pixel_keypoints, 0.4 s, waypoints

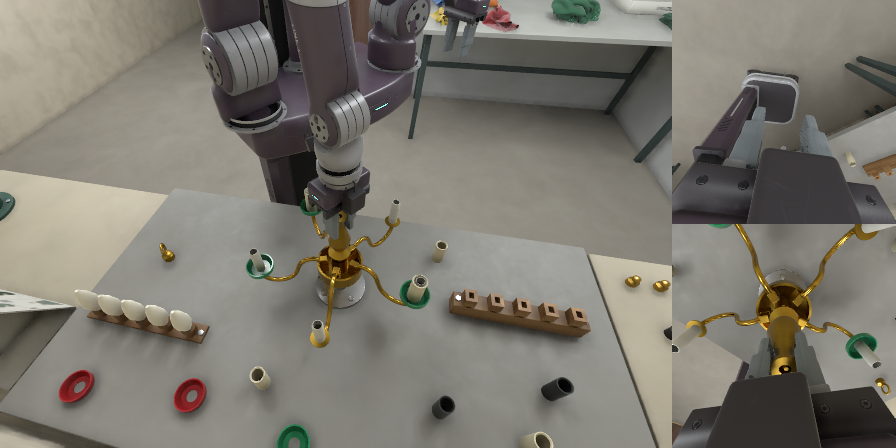R 6 3 578, 1 64 77, -76 51 -41, 26. L 328 -479 844, 2 65 76, 55 63 -55, 42. Base. Camera 670, -3 -65 -76

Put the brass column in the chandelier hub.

R502439520507504507499513526 L631159500 B500500500
